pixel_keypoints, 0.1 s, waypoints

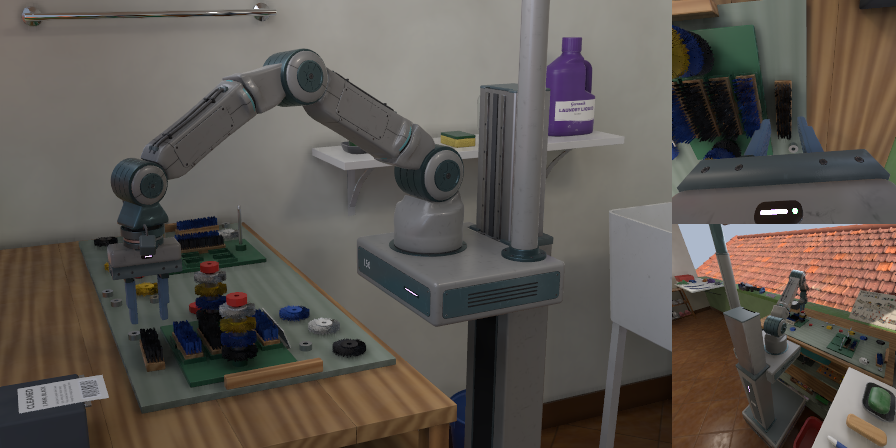R -310 149 1355, 1 96 27, -92 11 -37, 38. Base. Camera 1465, -2 -97 -26

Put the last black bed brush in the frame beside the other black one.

R307535496330635495295643496 B500500500
